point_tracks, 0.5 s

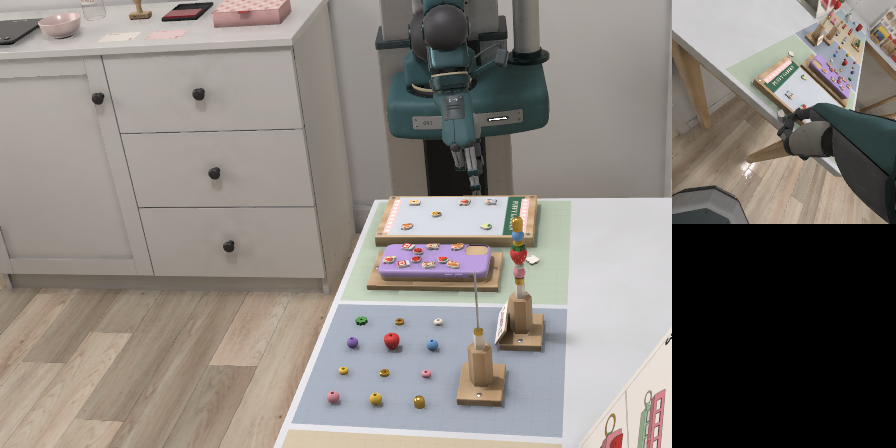R 224 -90 1639, 24 73 64, -15 68 -72, 0, tips 32 79 94, 29 110 122, 6 40 64. Camera 733, -12 -88 -46
0: (457.8, 111.2, 1.562)
1: (469.7, 165.2, 1.646)
2: (469.1, 172.9, 1.631)
3: (0.032, 0.079, 0.094)
4: (0.029, 0.110, 0.122)
5: (0.006, 0.040, 0.064)

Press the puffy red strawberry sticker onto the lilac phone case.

0: (462.1, 112.7, 1.557)
1: (474.3, 166.8, 1.640)
2: (473.7, 174.6, 1.626)
3: (0.032, 0.078, 0.094)
